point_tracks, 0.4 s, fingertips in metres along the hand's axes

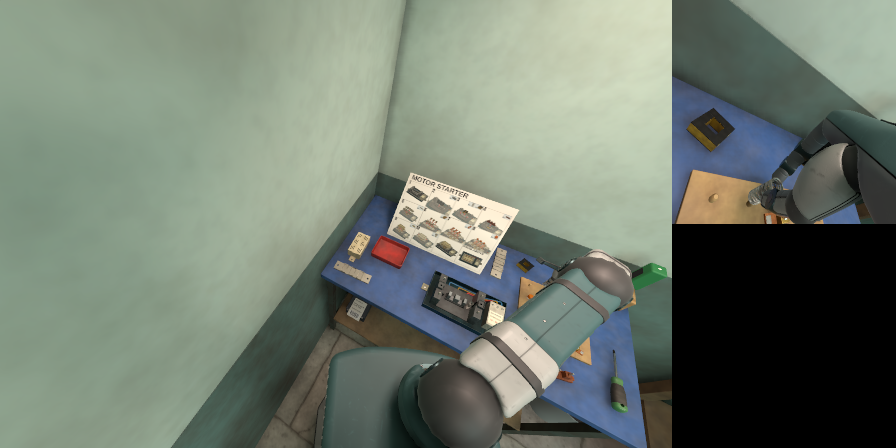R 805 208 934, 4 63 78, 84 -44 32, 2, tips 15 34 124, 16 58 125, 7 44 63. Base. Camera 957, 0 -63 -78
0: (573.9, 262.5, 0.840)
1: (549.6, 280.4, 0.930)
2: (552.9, 277.3, 0.937)
3 thumb: (0.015, 0.034, 0.124)
4 index: (0.016, 0.058, 0.125)
5 middle: (0.007, 0.044, 0.063)
base: (0.000, 0.000, 0.000)

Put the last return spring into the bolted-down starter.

0: (544.1, 257.1, 0.849)
1: (523.3, 275.4, 0.938)
2: (526.0, 272.3, 0.946)
3 thumb: (0.016, 0.044, 0.121)
4 index: (0.018, 0.049, 0.123)
5 middle: (0.007, 0.045, 0.063)
